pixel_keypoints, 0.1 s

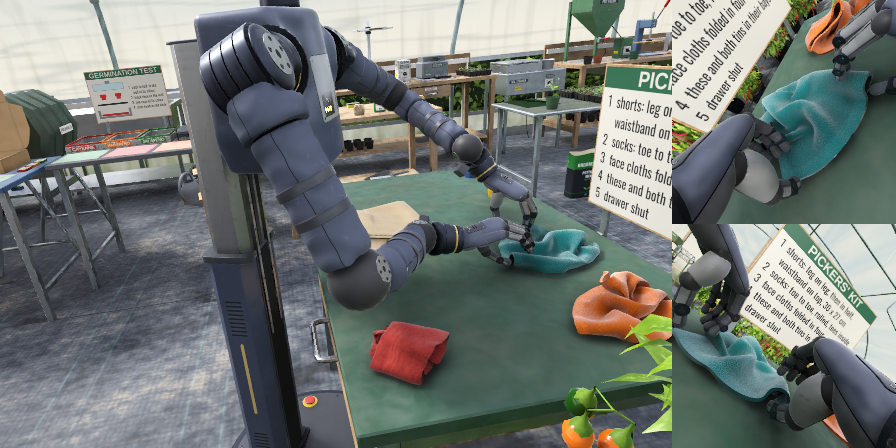R 389 62 965, 77 58 27, 64 -72 -27, 34, tips 15 22 124, 21 71 125, 4 72 125, -12 72 122, -28 74 109. L 435 6 1098, 16 93 33, -81 -7 58, 34, tips 15 -23 125, 21 -71 125, 4 -72 125, -13 -72 122, -28 -74 109. Base. Camera 1317, -9 -92 -38

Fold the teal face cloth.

R643492498671553498690527498t500501500i500500500m500500500r500500500l500501500 L672439503661506505686509501t500500500i500500500m500500500r500500500l500500500 B500500500
